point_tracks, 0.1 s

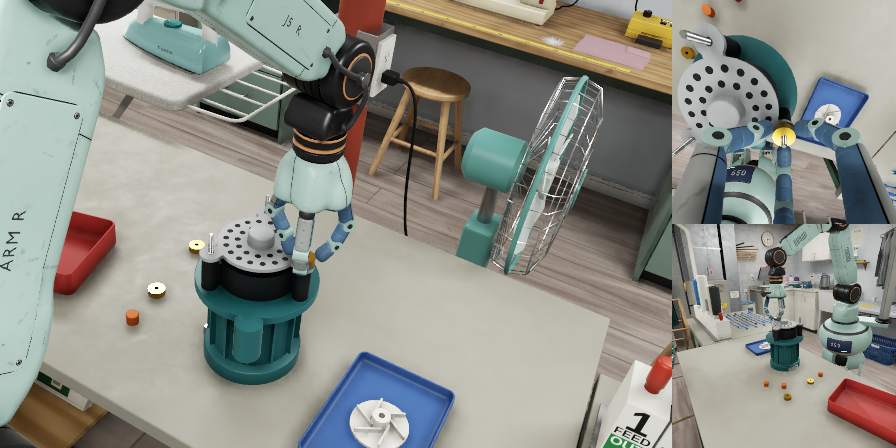R -39 38 839, -12 80 58, 79 44 -43, 28, tips 0 -23 145, 19 11 146, -19 11 145. Base. Camera 733, 13 -81 -58
0: (314.3, 171.8, 0.769)
1: (289.5, 244.6, 0.850)
2: (319.1, 262.1, 0.829)
3: (0.000, -0.023, 0.145)
4: (0.019, 0.011, 0.146)
5: (-0.019, 0.011, 0.145)
base: (0.000, 0.000, 0.000)

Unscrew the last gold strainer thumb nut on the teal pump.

0: (314.3, 171.6, 0.769)
1: (288.1, 243.5, 0.851)
2: (320.7, 262.8, 0.828)
3: (0.000, -0.024, 0.146)
4: (0.021, 0.012, 0.147)
5: (-0.021, 0.012, 0.146)
